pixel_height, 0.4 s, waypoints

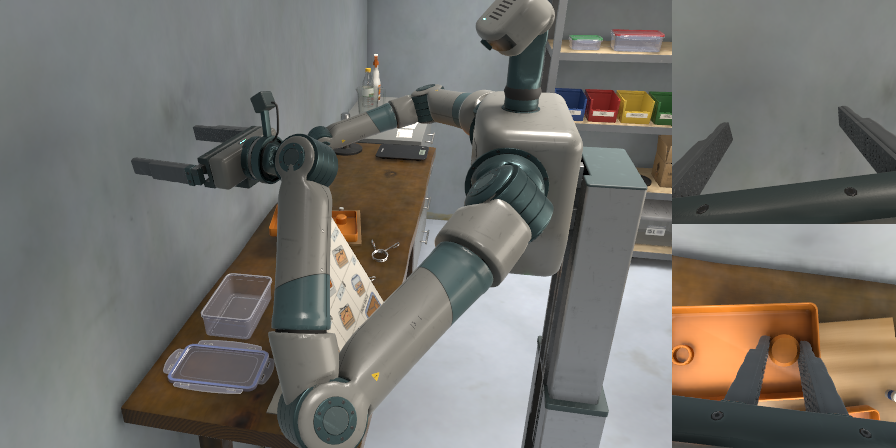R -151 803 1718, -38 92 10, 24 0 97, 34. L -267 314 915, -86 8 51, 50 -9 86, 128. Base. Camera 907, -1 44 90, 100 2 0

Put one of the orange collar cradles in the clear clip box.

R275229118499506500490 L172148593500500500500 B500500500
